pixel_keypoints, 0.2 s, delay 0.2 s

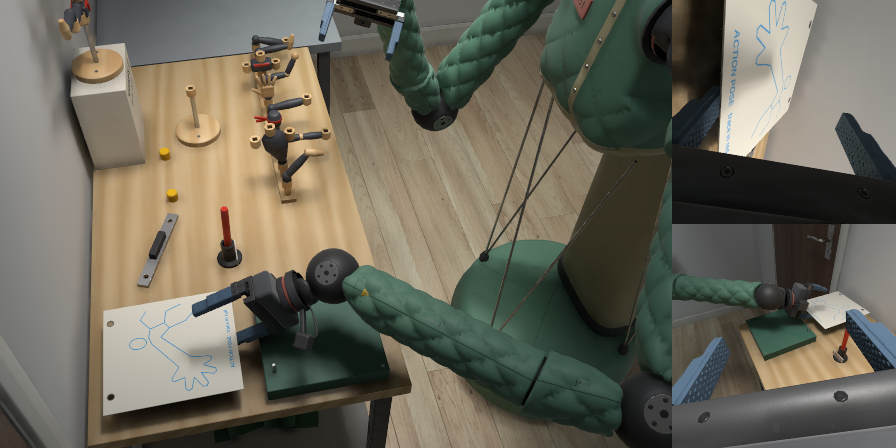R 36 -316 1236, -23 87 -44, -96 -27 -3, 110. L -192 164 1158, -90 39 16, -37 -55 -75, 105. Base. Camera 1071, 1 -66 -75

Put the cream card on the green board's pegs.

R534155500555244500484213500 L453607502374626511395661482 B500500500
